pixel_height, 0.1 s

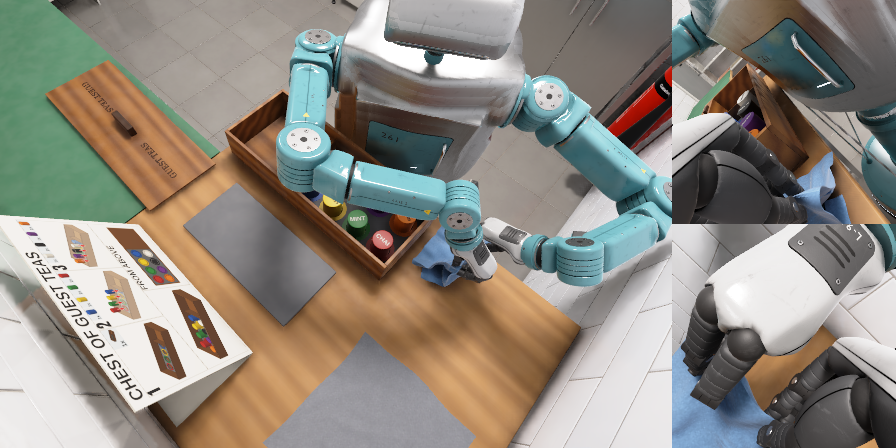R 292 762 266, -11 99 11, 73 15 -67, 0, tips 17 37 124, 22 51 126, 8 50 124. L 342 762 320, -11 99 10, 73 15 -67, 0, tips 13 -38 126, 21 -51 125, 3 -50 126. Base. Camera 844, 3 90 43, 100 -3 0

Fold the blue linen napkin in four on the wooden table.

R463274067501500501500t504540479i496473485m497489494 L482251067502500502501t507456476i498526486m503516491 B500500500
